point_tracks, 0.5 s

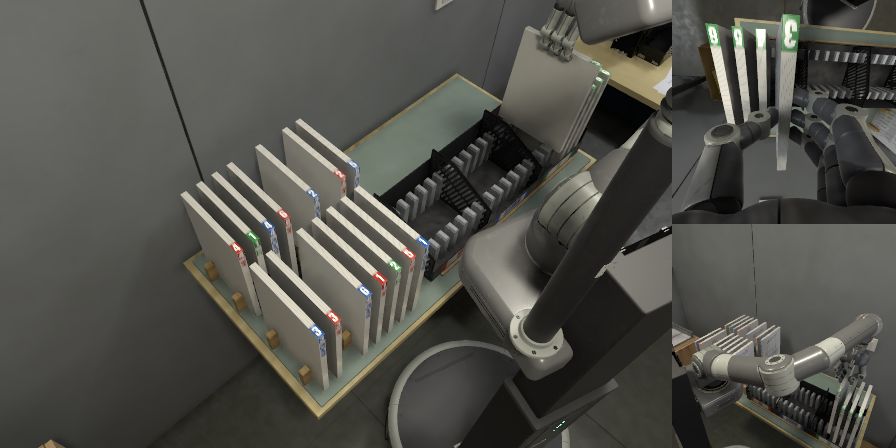R 564 -444 1350, -5 62 79, -73 51 -45, 10, tips 0 -17 175, 30 16 178, 0 16 177, -30 16 178. Base. Camera 1261, -2 -58 -82
0: (581.4, -1.1, 1.256)
1: (565.2, 42.1, 1.357)
2: (558.6, 46.5, 1.343)
3: (0.000, -0.017, 0.175)
4: (0.030, 0.016, 0.178)
5: (0.000, 0.016, 0.177)
6: (-0.030, 0.016, 0.178)
base: (0.000, 0.000, 0.000)

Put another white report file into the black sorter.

0: (571.3, 22.9, 1.301)
1: (555.5, 63.2, 1.401)
2: (551.2, 66.3, 1.392)
3: (0.000, 0.001, 0.166)
4: (0.030, 0.004, 0.173)
5: (0.000, 0.007, 0.174)
6: (-0.030, 0.005, 0.174)
